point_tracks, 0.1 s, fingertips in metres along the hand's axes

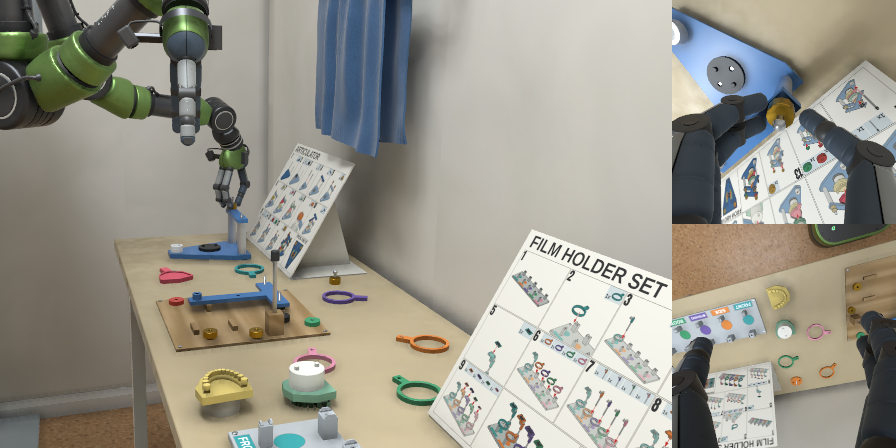R -197 -128 961, -3 97 22, -21 -22 95, 126, tips 0 -75 146, 12 74 147, -12 74 147. L -270 -59 1900, -6 98 17, 50 -12 85, 28, tips 0 22 144, 12 -23 146, -12 -23 146. Base. Camera 481, 3 -98 -22
0: (184.9, 32.9, 0.934)
1: (186.8, 132.2, 0.891)
2: (185.1, 121.6, 1.030)
3 thumb: (0.000, -0.075, 0.146)
4 index: (0.012, 0.074, 0.147)
5 middle: (-0.012, 0.074, 0.147)
10: (233.1, 154.6, 1.879)
11: (237.4, 199.5, 1.920)
12: (225.8, 201.3, 1.879)
13 thumb: (0.000, 0.022, 0.144)
14 index: (0.012, -0.023, 0.146)
15 middle: (-0.012, -0.023, 0.146)
base: (0.000, 0.000, 0.000)

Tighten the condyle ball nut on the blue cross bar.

0: (185.0, 33.0, 0.934)
1: (187.0, 132.4, 0.891)
2: (185.3, 121.7, 1.030)
10: (232.5, 152.6, 1.880)
11: (234.8, 197.3, 1.925)
12: (228.4, 199.7, 1.876)
13 thumb: (0.000, 0.024, 0.145)
